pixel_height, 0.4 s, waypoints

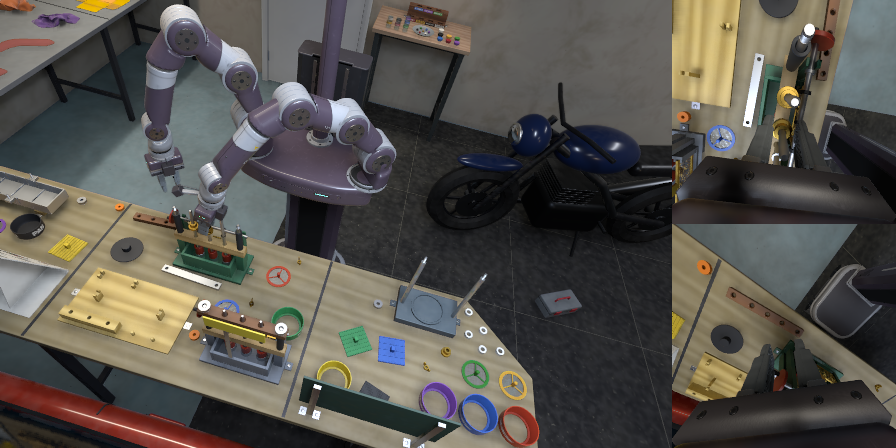R -400 933 877, 0 100 -1, 85 1 52, 30. L -262 946 735, -22 97 6, 25 -1 97, 31. Base. Camera 1132, 10 77 64, 99 -13 0

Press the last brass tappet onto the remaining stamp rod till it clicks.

R170184199500500500500 L208211260500505499500 B500500500
